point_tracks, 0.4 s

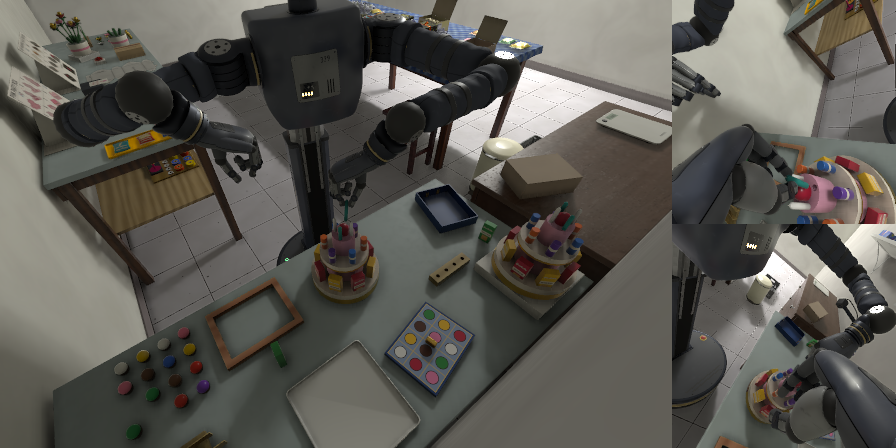R -189 -103 641, 5 68 73, 86 -40 32, 7, tips 15 31 125, 15 62 126, 6 44 74, -9 40 66, -21 39 60. L 24 -52 715, -2 81 59, 99 12 -12, 0, tips 15 -36 125, 16 -56 126, 7 -43 69, -10 -40 61, -21 -40 56. Base. Camera 740, -5 -69 -73
0: (225.7, 119.2, 0.553)
1: (237.3, 175.4, 0.636)
2: (249.6, 170.8, 0.645)
3: (0.015, 0.031, 0.125)
4: (0.015, 0.062, 0.126)
5: (0.006, 0.044, 0.074)
6: (-0.009, 0.040, 0.066)
7: (-0.021, 0.039, 0.060)
10: (347.7, 151.6, 0.644)
11: (349.5, 201.0, 0.714)
12: (341.0, 200.0, 0.716)
13: (0.015, -0.036, 0.125)
14: (0.016, -0.056, 0.126)
15: (0.007, -0.043, 0.069)
16: (-0.010, -0.040, 0.061)
17: (-0.021, -0.040, 0.056)
base: (0.000, 0.000, 0.000)

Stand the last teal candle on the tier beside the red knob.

0: (225.8, 119.3, 0.553)
1: (237.4, 175.4, 0.636)
2: (249.7, 170.8, 0.645)
5: (0.006, 0.044, 0.075)
10: (347.9, 156.0, 0.649)
11: (349.8, 204.6, 0.719)
12: (341.1, 203.6, 0.721)
13: (0.016, -0.040, 0.123)
14: (0.016, -0.051, 0.125)
